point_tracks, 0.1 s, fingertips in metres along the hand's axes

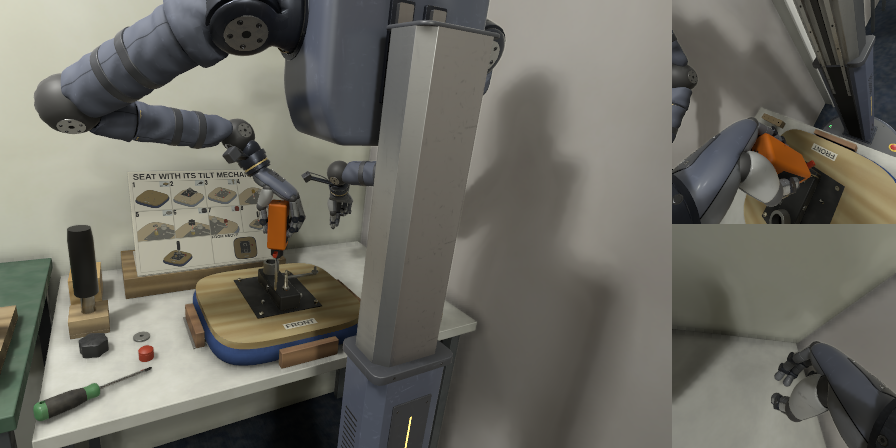R -7 -2 1398, -8 95 31, 13 -30 94, 16, tips 15 31 124, 24 63 125, 6 62 125, -10 40 66, -21 40 59. L -129 12 930, -10 95 29, -99 -12 3, 36, tips 15 -21 124, 21 -71 125, 5 -72 125, -11 -69 121, -28 -68 109. Base. Camera 589, 8 -95 -31
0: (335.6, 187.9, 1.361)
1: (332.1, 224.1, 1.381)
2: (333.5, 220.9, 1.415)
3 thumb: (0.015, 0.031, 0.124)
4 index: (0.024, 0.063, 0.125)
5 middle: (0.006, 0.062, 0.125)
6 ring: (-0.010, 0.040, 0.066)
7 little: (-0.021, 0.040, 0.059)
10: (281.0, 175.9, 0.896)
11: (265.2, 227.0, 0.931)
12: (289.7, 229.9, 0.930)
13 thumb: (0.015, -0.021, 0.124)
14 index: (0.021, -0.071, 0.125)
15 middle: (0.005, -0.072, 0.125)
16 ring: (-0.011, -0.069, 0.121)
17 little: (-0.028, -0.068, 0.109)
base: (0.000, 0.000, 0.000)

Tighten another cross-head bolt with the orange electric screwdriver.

0: (335.7, 188.0, 1.361)
1: (332.1, 224.2, 1.382)
2: (333.6, 220.9, 1.416)
3 thumb: (0.015, 0.030, 0.124)
10: (300.8, 173.5, 0.916)
11: (287.9, 223.8, 0.952)
12: (305.3, 226.1, 0.949)
13 thumb: (0.018, -0.062, 0.107)
14 index: (0.020, -0.049, 0.118)
15 middle: (0.005, -0.058, 0.121)
16 ring: (-0.011, -0.063, 0.119)
